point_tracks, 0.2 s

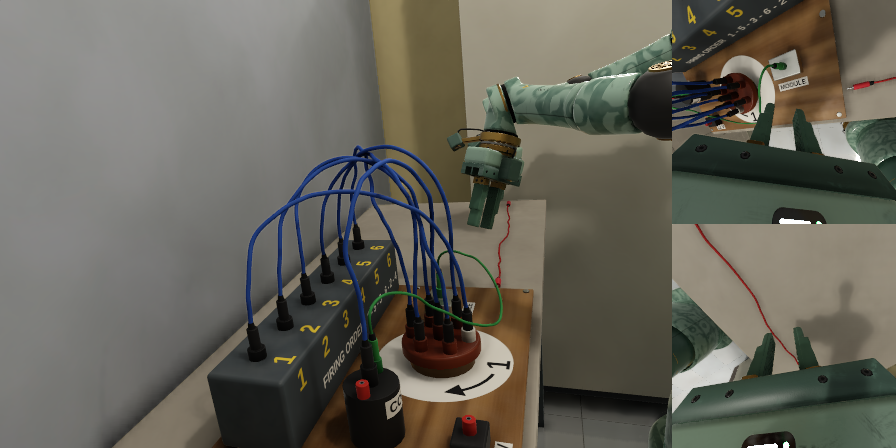R 393 -76 1289, 2 94 34, -77 -21 61, 27. L 256 -6 910, -21 98 8, 78 12 61, 27. Base. Camera 1266, -14 -95 -29
0: (496.1, 145.2, 1.248)
1: (500.9, 194.4, 1.275)
2: (482.9, 191.1, 1.303)
10: (495.7, 152.8, 0.901)
11: (487.9, 221.3, 0.925)
12: (471.7, 218.0, 0.896)
base: (0.000, 0.000, 0.000)

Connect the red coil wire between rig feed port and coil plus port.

0: (496.2, 146.0, 1.268)
1: (503.0, 192.9, 1.304)
2: (484.9, 190.0, 1.331)
10: (489.0, 163.8, 0.937)
11: (486.2, 230.5, 0.951)
12: (467.8, 226.9, 0.927)
